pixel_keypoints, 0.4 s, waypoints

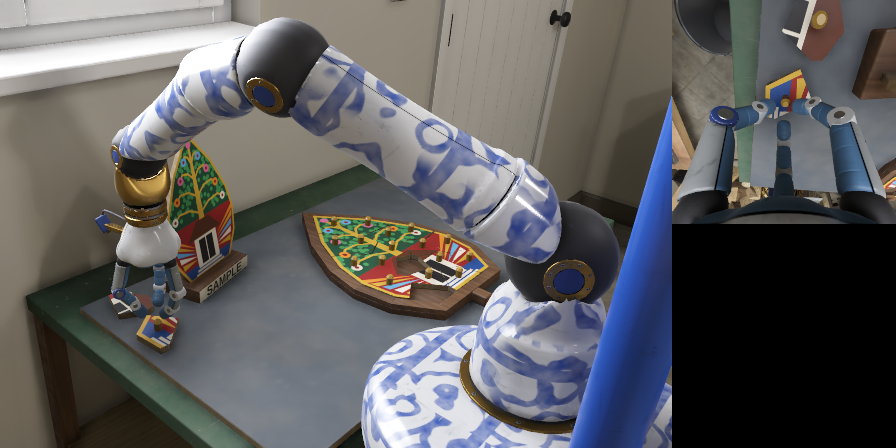R -276 125 1007, -4 89 46, 86 -20 47, 23, tips 0 -19 147, 17 10 146, -17 9 147. Base. Camera 653, 6 -89 -45

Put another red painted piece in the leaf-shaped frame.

R315535510306642509336630511t500502500i500500500m501500500 B500500500
